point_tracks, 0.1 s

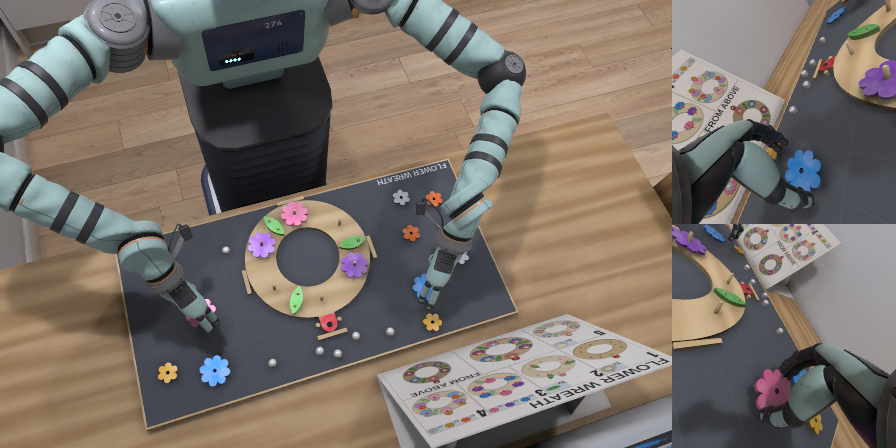R -257 170 1077, -5 41 91, 67 69 -28, 46, tips 13 10 105, 20 68 105, 5 68 105. L 188 121 1138, -5 41 91, 28 -87 40, 63, tips 12 -1 105, 20 -77 105, 5 -78 105. Base. Camera 1128, 5 -41 -91
0: (188.0, 293.2, 0.968)
1: (189.7, 299.5, 1.087)
2: (210.4, 324.8, 1.068)
3: (0.013, 0.010, 0.105)
4: (0.020, 0.068, 0.105)
5: (0.005, 0.068, 0.105)
10: (441.1, 262.5, 1.029)
11: (432.5, 264.4, 1.155)
12: (423.7, 302.2, 1.121)
13: (0.012, -0.001, 0.105)
14: (0.020, -0.077, 0.105)
15: (0.005, -0.078, 0.105)
base: (0.000, 0.000, 0.000)

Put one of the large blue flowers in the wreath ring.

0: (209.1, 287.1, 0.958)
1: (210.9, 296.7, 1.075)
2: (227.3, 316.7, 1.060)
3: (0.013, 0.027, 0.103)
4: (0.020, 0.059, 0.104)
5: (0.005, 0.060, 0.103)
10: (441.3, 262.6, 1.029)
11: (432.6, 264.5, 1.155)
12: (423.8, 302.4, 1.121)
13: (0.013, -0.001, 0.105)
15: (0.005, -0.077, 0.105)
